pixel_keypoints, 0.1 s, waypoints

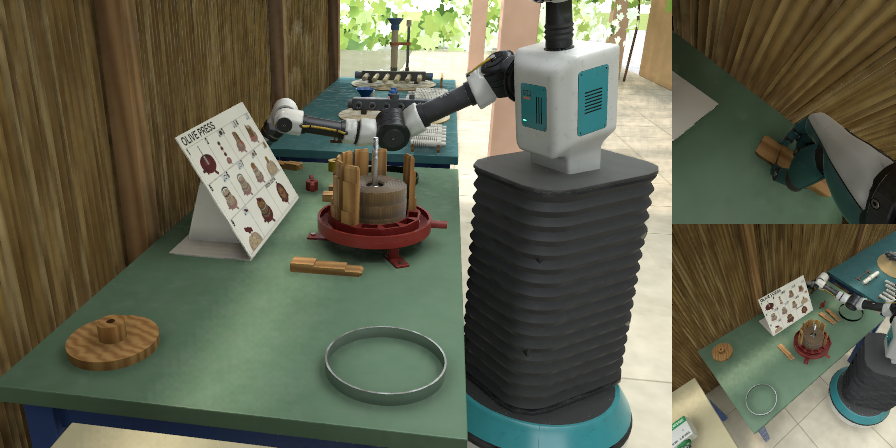R -252 -140 1873, 0 93 36, -99 -6 14, 17, tips 15 25 124, 15 70 125, 7 44 68, -10 41 61, -21 40 55. Base. Camera 560, 0 -93 -36

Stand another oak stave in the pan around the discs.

R414364497420423498413422497t500505499i500496499m500500499r500501498l500501499 B501500500
